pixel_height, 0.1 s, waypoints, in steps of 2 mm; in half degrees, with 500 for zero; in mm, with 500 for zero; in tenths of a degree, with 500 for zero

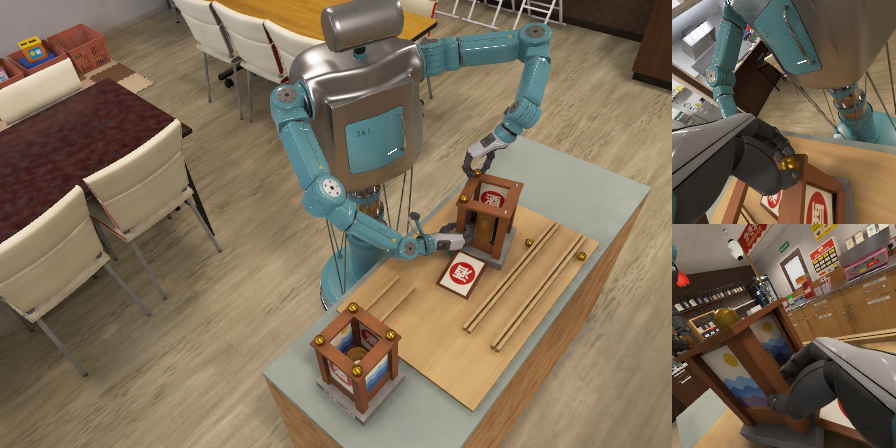R 269 1169 1055, 45 34 83, 88 1 -48, 18, tips 15 30 124, 20 62 125, 5 64 125. L 331 1045 1168, 1 100 1, 98 -1 18, 17, tips 15 -32 124, 24 -63 125, 7 -65 124. Base. Camera 2101, -7 73 68, 100 10 0

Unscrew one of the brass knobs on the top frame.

R459226466500500500485t502520493i500486495m500492497 L477170528500470501486t502486496i498507498m500507497 B500500500
